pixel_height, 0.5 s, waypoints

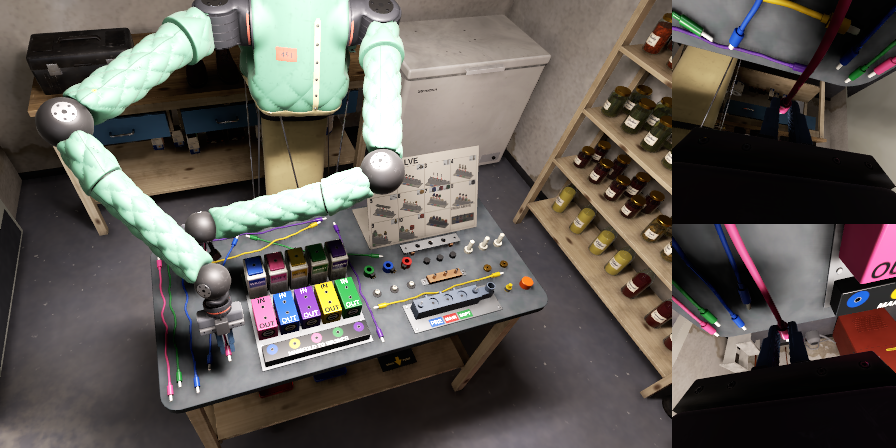R -201 1124 512, 13 91 -40, 95 0 32, 13. L -331 1095 883, -21 78 59, -94 0 -34, 13. Base. Camera 1210, 6 76 65, 100 -8 0

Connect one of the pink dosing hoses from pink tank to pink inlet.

R228327153565515517487 L221215205437509480487
